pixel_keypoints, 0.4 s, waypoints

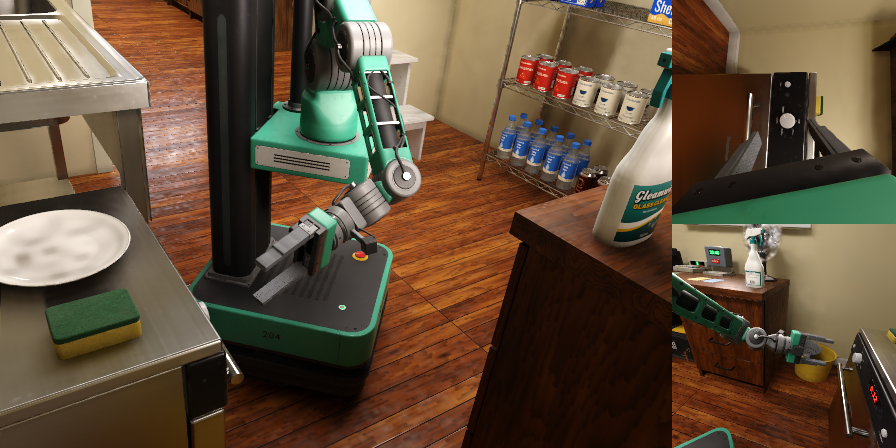R -115 89 901, -65 48 -59, 14 -68 -72, 80. Camera 1198, 8 -86 -50

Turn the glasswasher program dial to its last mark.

done
